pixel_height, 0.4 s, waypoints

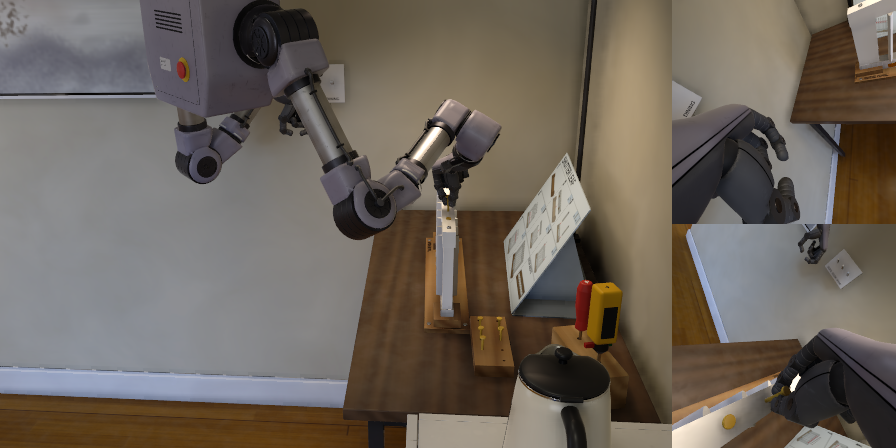R 236 593 1590, 12 98 17, -48 -9 87, 0, tips 15 41 124, 21 55 125, 5 45 65, -12 42 58, -28 40 52. L -130 547 2007, -13 99 -3, -80 -12 -58, 9, tips 15 -29 108, 22 -63 109, 5 -43 74, -11 -40 66, -27 -37 60. Base. Camera 853, -1 37 93, 100 3 0

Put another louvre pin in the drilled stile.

R449201257500500500501t502505498i500495498m500500500r500500500l500500500 L294135306500500500501t500500500i500500500m500500499r500500499l500500499 B500500500
